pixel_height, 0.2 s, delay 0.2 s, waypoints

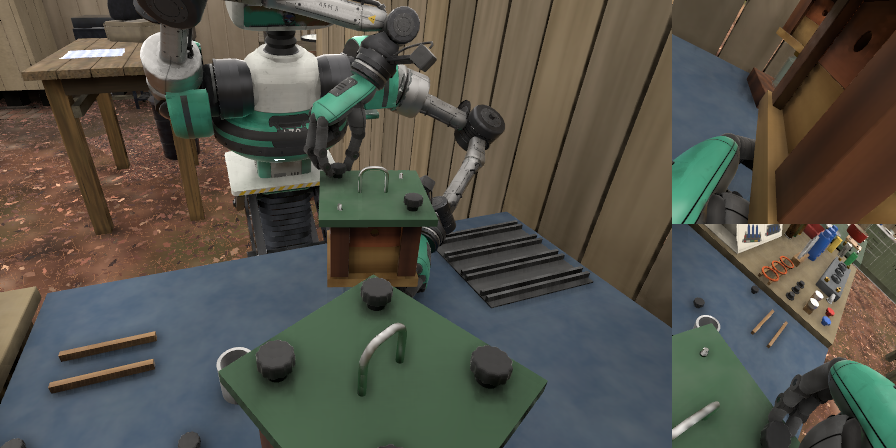R 4 256 614, 0 100 -1, -92 0 -40, 18, tips 14 30 124, 24 64 125, 6 62 125, -10 42 56, -22 42 51. L 66 455 564, -91 30 -29, -31 0 95, 78, tips 16 1 125, 24 -92 126, 6 -92 126, -10 -43 56, -22 -42 51. Base. Camera 513, 0 51 86, 100 0 0

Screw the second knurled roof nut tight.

R337164257501501500485t505514495i499492498m500494497r500500500l501500500 L371281057500500500486t501464498i499520500m500519498r500500500l501500500 B500500500
